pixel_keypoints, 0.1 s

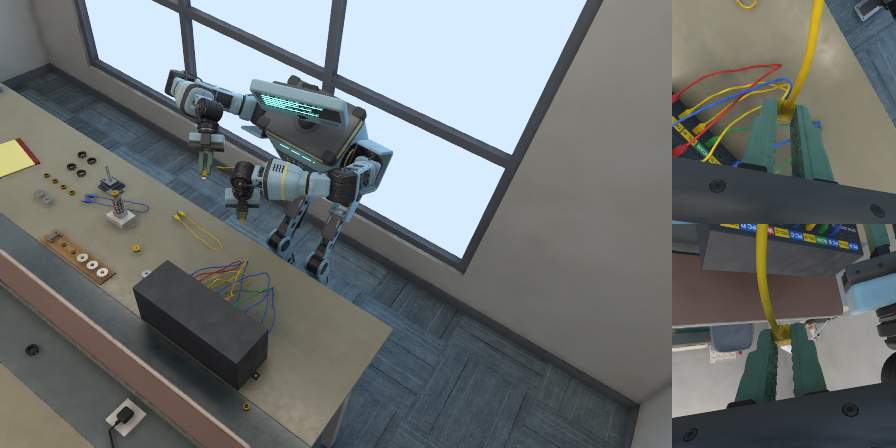R -432 -175 1653, -4 99 -13, 99 5 12, 13. L -326 -29 1735, -17 59 79, 98 1 20, 13. Base. Camera 1568, 12 -68 -72

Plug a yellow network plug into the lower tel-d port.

R366373513357424516363425514 L404447480406486474401486477 B500500500
